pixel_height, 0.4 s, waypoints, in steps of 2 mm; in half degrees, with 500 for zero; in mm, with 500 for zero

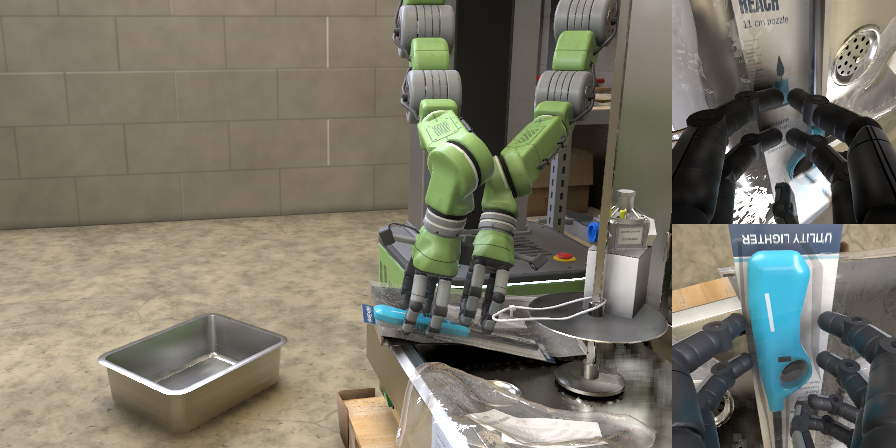R 125 425 1031, -20 97 14, 3 -13 99, 55, tips 18 -36 146, 18 34 146, -18 36 146, -18 -34 146. L 224 448 1057, -25 86 -45, -1 -47 -88, 2, tips 18 10 147, 18 -8 146, -18 -8 146, -18 10 146. Camera 733, 0 26 97, 100 0 0

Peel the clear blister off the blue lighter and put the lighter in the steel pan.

R416316153499500500495t500504500i500494500m500494500r500506500 L476323141500500500502t500500500i500498500m500498502r500500500
